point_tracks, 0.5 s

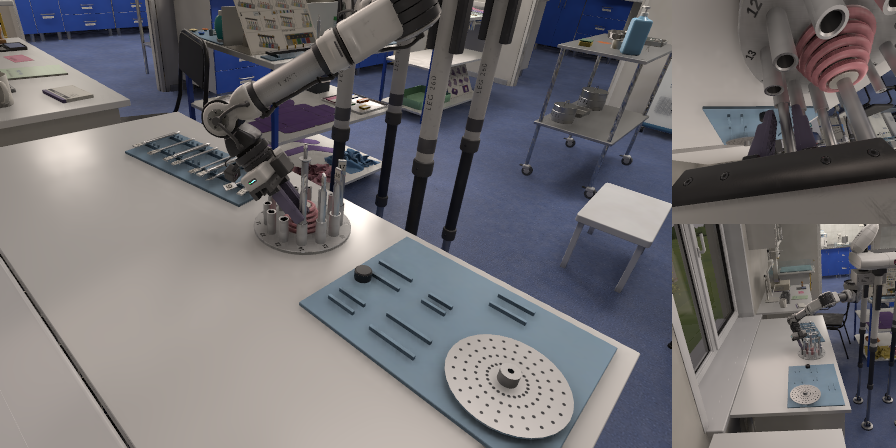R -70 -22 869, 58 76 29, 26 -51 82, 21. Base. Camera 529, 7 -84 -53
0: (259.5, 161.8, 0.835)
1: (295.1, 217.0, 0.852)
2: (302.0, 206.7, 0.886)
base: (0.000, 0.000, 0.000)

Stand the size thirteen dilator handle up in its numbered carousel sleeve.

0: (250.0, 145.4, 0.831)
1: (283.1, 202.9, 0.847)
2: (291.5, 193.3, 0.881)
